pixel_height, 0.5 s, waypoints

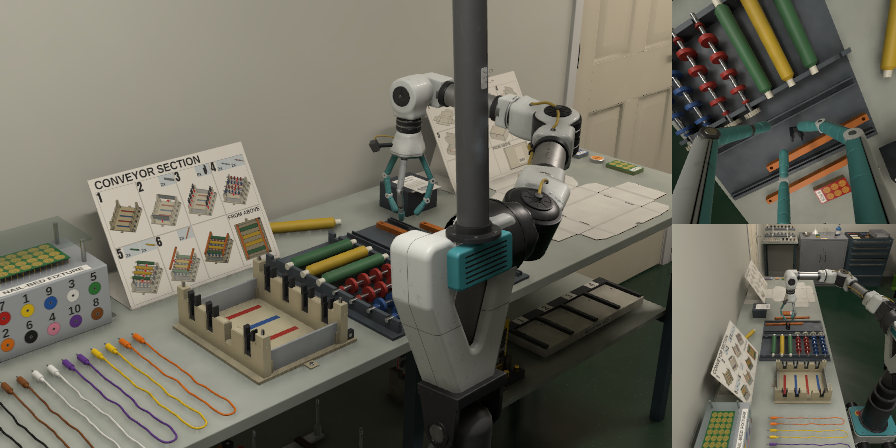R 169 899 2187, -1 100 0, 29 1 96, 47, tips 0 -30 200, 26 15 200, -26 15 200. Base. Camera 1033, 0 39 92, 100 -1 0

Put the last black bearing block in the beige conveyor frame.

R417222087501488499499t500501500i499499500m500500500 B500501500
